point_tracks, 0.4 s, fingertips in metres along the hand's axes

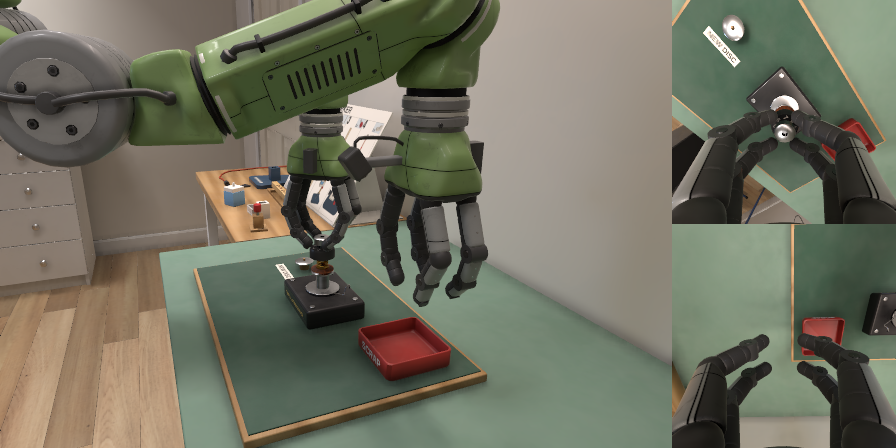R 89 54 478, 0 95 31, -37 -29 88, 31, tips 18 -24 147, 18 23 147, -18 23 147, -18 -23 147. L -21 18 700, -1 95 31, 94 11 -31, 14, tips 19 15 147, 18 -15 147, -18 -15 147, -18 15 147. Base. Camera 369, 0 -95 -32
0: (431.0, 158.9, 0.441)
1: (438.0, 287.5, 0.456)
2: (410.8, 267.8, 0.501)
3 thumb: (0.018, -0.024, 0.147)
4 index: (0.018, 0.023, 0.147)
5 middle: (-0.018, 0.023, 0.147)
6 ring: (-0.018, -0.023, 0.147)
10: (320.4, 153.9, 0.663)
11: (331.6, 236.3, 0.695)
12: (309.9, 233.6, 0.706)
13 thumb: (0.019, 0.015, 0.147)
14 index: (0.018, -0.015, 0.147)
15 middle: (-0.018, -0.015, 0.147)
16 ring: (-0.018, 0.015, 0.147)
base: (0.000, 0.000, 0.000)

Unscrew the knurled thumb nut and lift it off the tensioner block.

0: (430.8, 158.7, 0.441)
1: (438.0, 287.5, 0.456)
2: (410.6, 267.6, 0.501)
4 index: (0.018, 0.024, 0.147)
5 middle: (-0.018, 0.024, 0.147)
6 ring: (-0.018, -0.024, 0.147)
10: (319.5, 153.7, 0.662)
11: (324.5, 238.6, 0.685)
12: (316.8, 231.2, 0.715)
